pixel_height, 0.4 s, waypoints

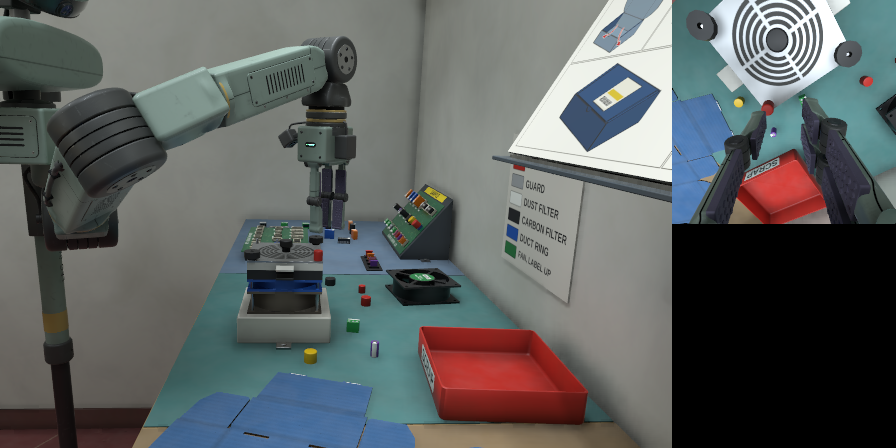R -14 167 826, 1 100 0, 52 -1 85, 34. Base. Camera 366, 1 21 98, 100 -3 0

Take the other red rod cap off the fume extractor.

R319219200499500501500 B500500500
